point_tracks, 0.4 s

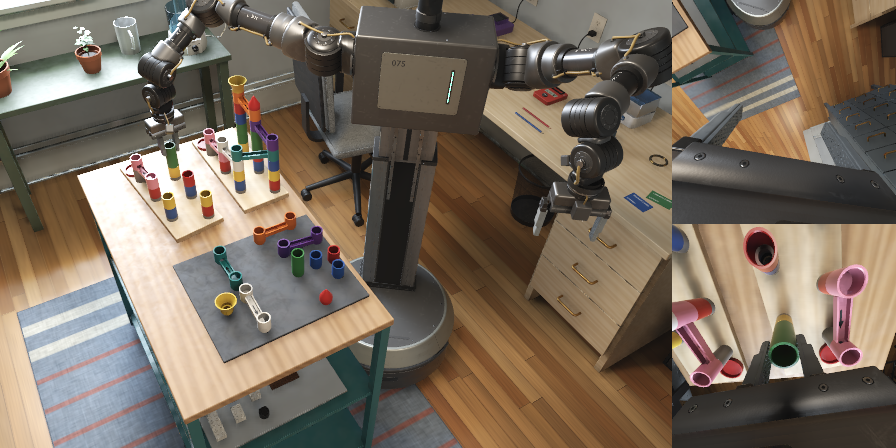R -523 -235 1945, -3 71 70, -79 41 -45, 34. L 499 17 1342, -3 71 70, 99 10 -6, 110. Base. Camera 1368, 3 -70 -71
0: (162.9, 116.6, 1.861)
1: (176.9, 145.3, 1.957)
2: (161.2, 151.4, 1.933)
10: (581.3, 189.6, 1.258)
11: (594.5, 233.9, 1.338)
12: (533.9, 227.9, 1.346)
base: (0.000, 0.000, 0.000)

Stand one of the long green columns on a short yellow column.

0: (162.7, 117.6, 1.862)
1: (179.0, 145.3, 1.962)
2: (159.3, 153.0, 1.932)
10: (580.5, 189.3, 1.257)
11: (593.9, 233.7, 1.338)
12: (533.2, 227.7, 1.346)
